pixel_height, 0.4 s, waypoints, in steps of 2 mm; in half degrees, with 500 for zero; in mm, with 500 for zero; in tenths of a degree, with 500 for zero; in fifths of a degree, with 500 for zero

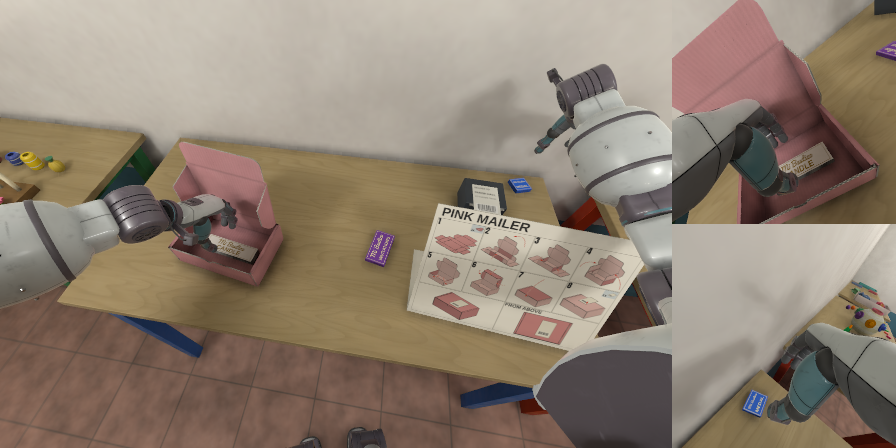R 639 551 674, -2 98 20, 99 -1 14, 75, tips 22 10 153, 30 106 155, 6 106 155. L -306 641 428, 0 100 1, -33 1 -95, 59, tips 21 -19 153, 30 -97 155, 6 -98 154. Base. Head -9 54. Camera 1532, 0 81 58, 100 0 0

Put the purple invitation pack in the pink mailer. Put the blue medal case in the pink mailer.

R556145491499500500501t500500500i500500500m500501499 L228253459499516500501t500500500i500500500m500500500 B500500500
